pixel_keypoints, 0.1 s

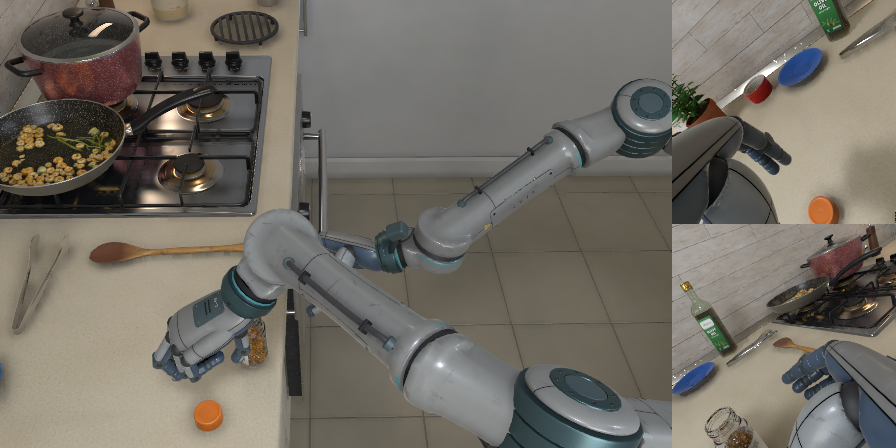R -60 91 940, -71 69 -9, -61 -55 57, 80, tips 15 0 122, 21 94 121, 4 95 122, -12 95 120, -28 95 102. L -165 174 823, -2 72 69, 97 -16 20, 61, tips 15 -9 122, 24 -85 123, 6 -85 123, -9 -32 78, -18 -32 70. Camera 810, 1 -73 -69

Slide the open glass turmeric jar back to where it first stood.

R527481494493602499451539501t500500500i500501500m500500500r500500500l500500500 L369570507411660500350668511t500499500i500500500m500500500r500500500l500500501
